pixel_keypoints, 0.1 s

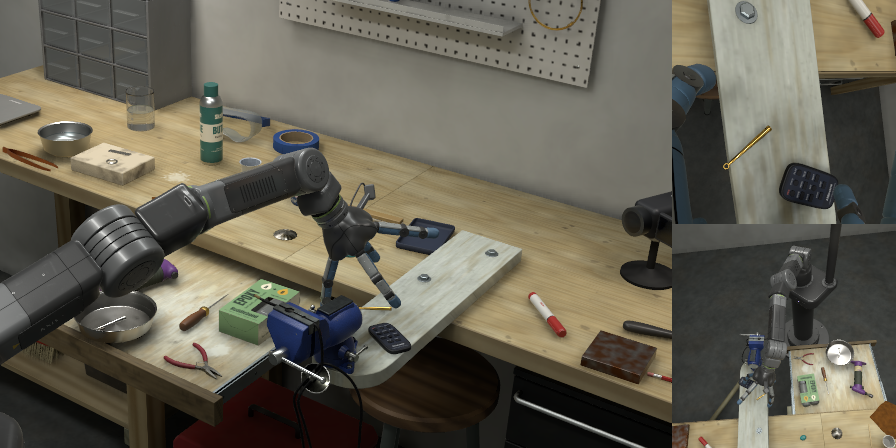R 81 91 1843, 56 69 46, 18 44 -88, 141, tips 0 -77 147, 115 0 129, 0 80 147, -114 0 129. Camera 1049, 4 -90 -44

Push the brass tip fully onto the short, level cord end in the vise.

R508512503538554499555614506t500508500i500500500m500489500r500500500
